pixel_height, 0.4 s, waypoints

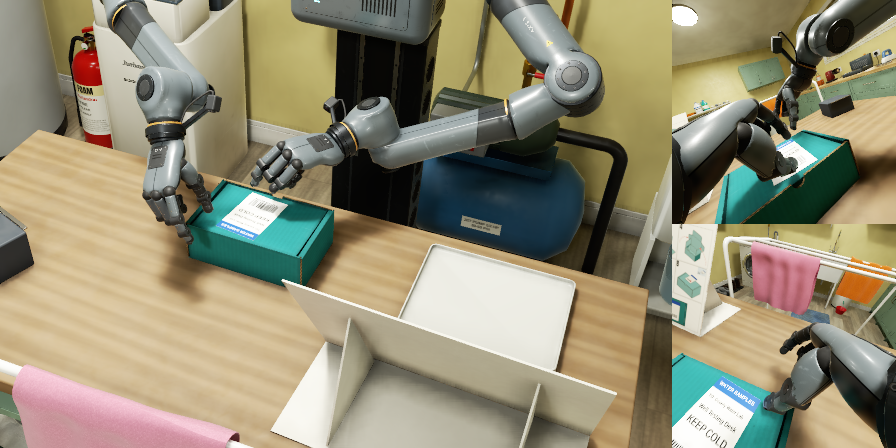R -205 888 1071, 41 90 -15, -35 0 -94, 46, tips 17 4 124, 27 89 125, 6 44 75, -13 40 67. L -90 887 1173, -62 76 -18, 53 58 61, 16, tips 17 -24 124, 26 -69 125, 6 -44 75, -13 -40 67. Base. Camera 1001, 2 64 77, 100 -3 0

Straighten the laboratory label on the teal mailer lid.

R213253097497494501500t500500500i500500500m500500500r500499499 L267183111504495506499t500499500i500500500m500500500r500500499 B500500500
